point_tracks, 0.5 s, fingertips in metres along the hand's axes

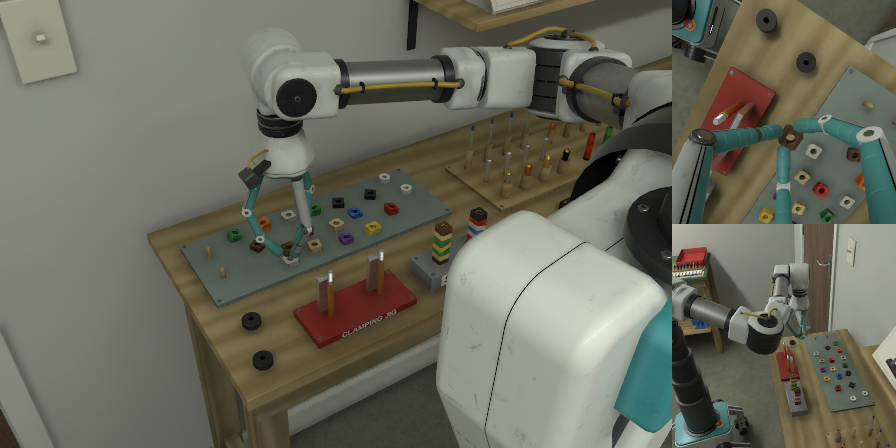R -67 36 1002, 3 81 59, -53 -49 69, 17, tips 0 -8 199, 16 9 200, -16 9 200. Camera 748, -1 -79 -62
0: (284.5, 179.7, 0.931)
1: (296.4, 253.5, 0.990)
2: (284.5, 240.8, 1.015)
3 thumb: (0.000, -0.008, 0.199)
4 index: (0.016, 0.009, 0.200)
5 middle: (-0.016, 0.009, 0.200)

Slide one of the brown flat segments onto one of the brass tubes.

0: (327.1, 193.5, 0.884)
1: (334.9, 267.7, 0.946)
2: (326.9, 259.4, 0.962)
3 thumb: (0.000, -0.007, 0.199)
4 index: (0.013, 0.007, 0.199)
5 middle: (-0.012, 0.007, 0.199)
